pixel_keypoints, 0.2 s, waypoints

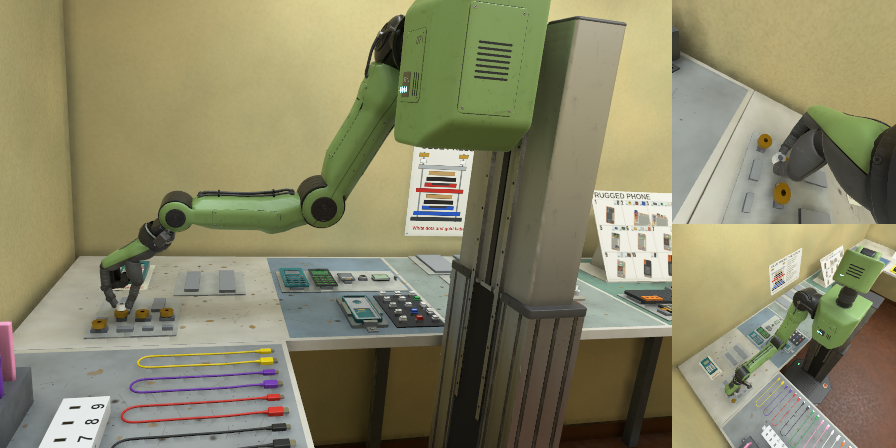R -434 157 1023, -9 97 23, -100 -9 -2, 5, tips 15 32 125, 16 59 125, 7 45 65, -10 42 58. Base. Camera 478, 7 -97 -23

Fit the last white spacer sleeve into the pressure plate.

R301515511305600511296598511t501509498i501493498m500500499 B500500500
